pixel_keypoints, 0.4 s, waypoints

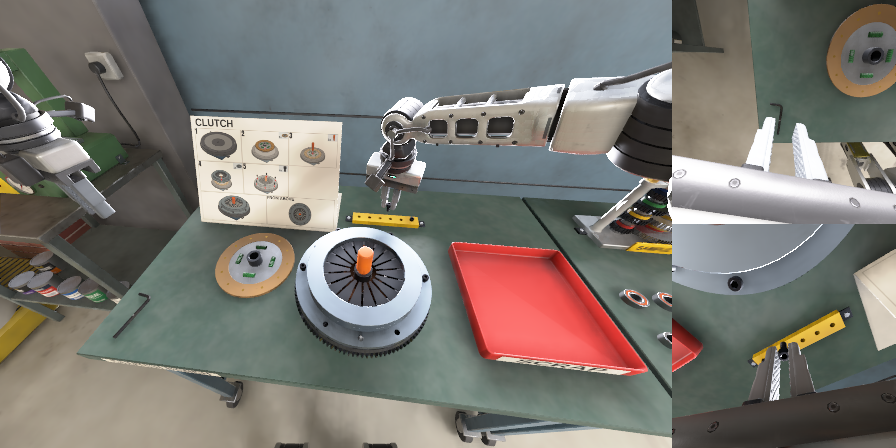R 132 -52 553, 8 59 80, -90 -30 30, 12. L -419 -28 394, 0 71 70, 94 24 -24, 22. Base. Head 0 45. Camera 491, 0 -71 -71

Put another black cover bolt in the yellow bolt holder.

R562428686558476661552473653 L197376500 B500500500
